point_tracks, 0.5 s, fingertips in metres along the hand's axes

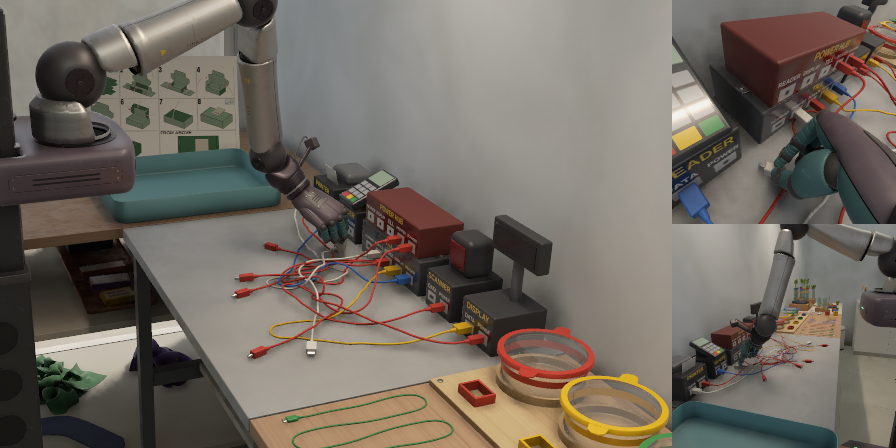R 5 31 2062, 23 74 63, 78 25 -58, 0, tips 15 39 124, 17 52 125, 6 43 74, -10 40 66, -21 40 59. Base. Camera 799, 4 -93 -36
0: (324.0, 194.4, 1.986)
1: (333.7, 236.3, 2.068)
2: (341.1, 238.8, 2.056)
3 thumb: (0.015, 0.039, 0.124)
4 index: (0.017, 0.052, 0.125)
5 middle: (0.006, 0.043, 0.074)
6 ring: (-0.010, 0.040, 0.066)
7 little: (-0.021, 0.040, 0.059)
base: (0.000, 0.000, 0.000)

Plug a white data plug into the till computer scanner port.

0: (328.1, 196.7, 1.981)
1: (337.7, 238.6, 2.062)
2: (345.1, 241.1, 2.051)
3 thumb: (0.016, 0.050, 0.121)
4 index: (0.018, 0.042, 0.122)
5 middle: (0.006, 0.043, 0.071)
6 ring: (-0.010, 0.040, 0.063)
7 little: (-0.021, 0.040, 0.056)
